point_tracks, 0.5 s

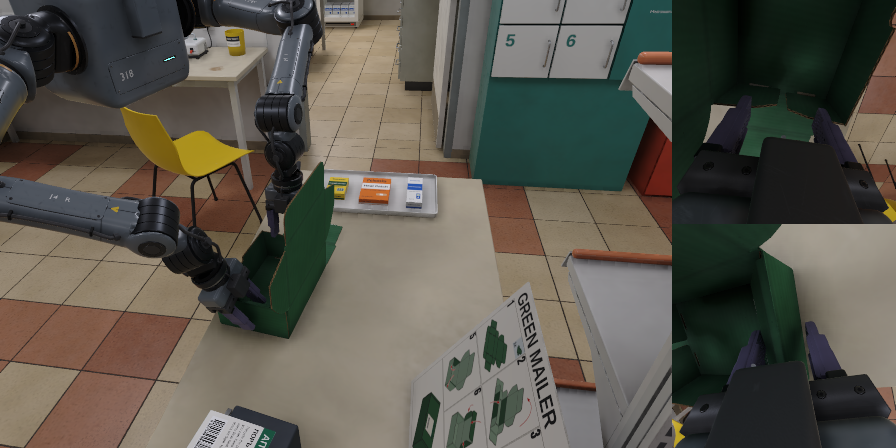R -170 178 928, 43 64 64, -28 77 -57, 50. L -104 21 1074, 2 85 53, -95 -15 27, 75. Base. Camera 722, -3 -82 -58
0: (216.1, 277.4, 0.851)
1: (257.8, 295.6, 0.948)
2: (244.4, 326.0, 0.908)
10: (287.0, 186.4, 1.011)
11: (272.3, 228.9, 1.087)
12: (309.9, 235.0, 1.062)
base: (0.000, 0.000, 0.000)

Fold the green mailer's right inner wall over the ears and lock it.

0: (222.9, 271.8, 0.890)
1: (256.0, 312.3, 0.949)
2: (249.5, 322.5, 0.926)
10: (285.5, 179.1, 1.008)
11: (270.6, 222.7, 1.082)
12: (309.5, 227.1, 1.062)
